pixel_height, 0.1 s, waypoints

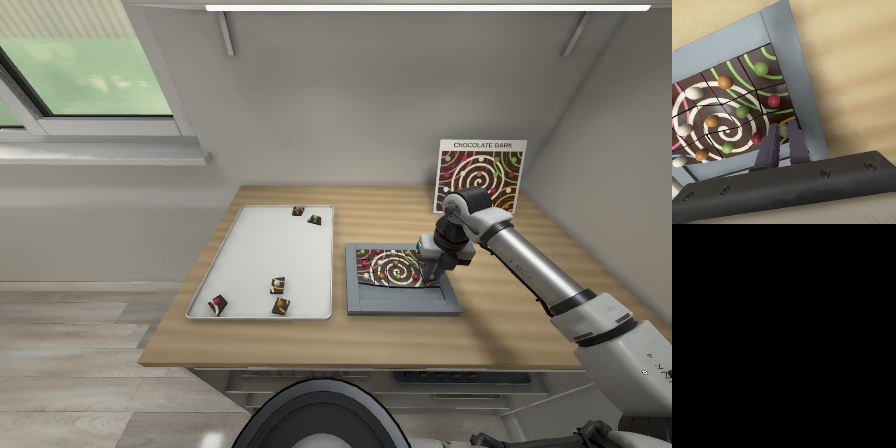R 248 485 344, -1 100 0, 99 1 -12, 13. Base. Head -8 42. Camera 534, 0 67 74, 100 0 0

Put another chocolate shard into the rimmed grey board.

R430274045500501500512 B500500500 E502500
